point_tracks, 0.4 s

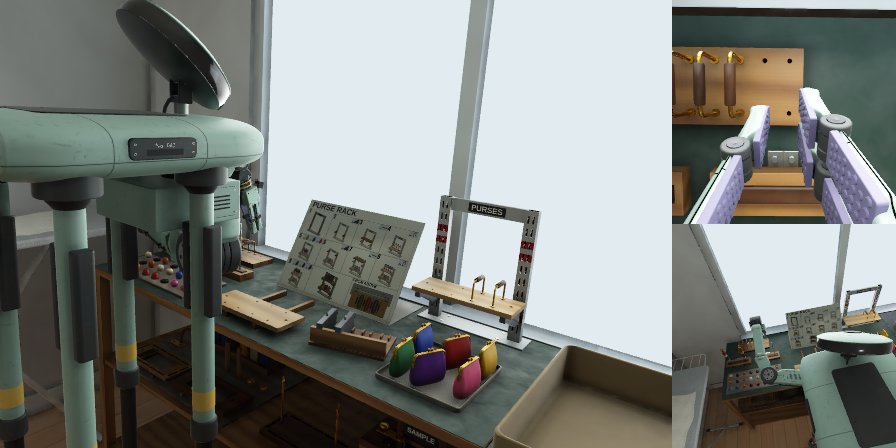R -288 6 1776, 15 87 47, 79 18 -59, 21. Base. Camera 1354, 6 -97 -23
0: (243.6, 193.6, 1.720)
1: (247.6, 223.7, 1.788)
2: (255.9, 225.8, 1.764)
base: (0.000, 0.000, 0.000)

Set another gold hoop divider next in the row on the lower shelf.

0: (237.7, 197.2, 1.771)
1: (241.7, 226.1, 1.841)
2: (249.7, 228.3, 1.817)
